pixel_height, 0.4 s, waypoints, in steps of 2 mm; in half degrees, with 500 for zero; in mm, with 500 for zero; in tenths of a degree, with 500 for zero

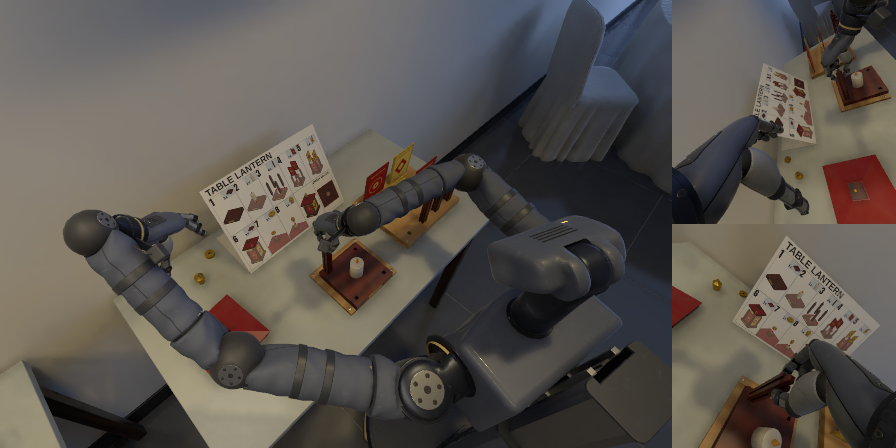R -30 817 553, -2 100 -1, -69 0 72, 7, tips 15 31 124, 15 61 125, 6 45 63, -10 43 56, -22 42 50. L -327 650 423, 0 100 0, -39 0 -92, 96, tips 15 12 123, 21 -106 124, 4 -106 125, -13 -107 122, -28 -104 102. Base. Camera 1795, 0 79 61, 100 0 0

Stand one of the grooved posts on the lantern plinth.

R325245488501500501501t500499500i500501500m500499501r500500500l500500500 L183251573499500500500 B500500500
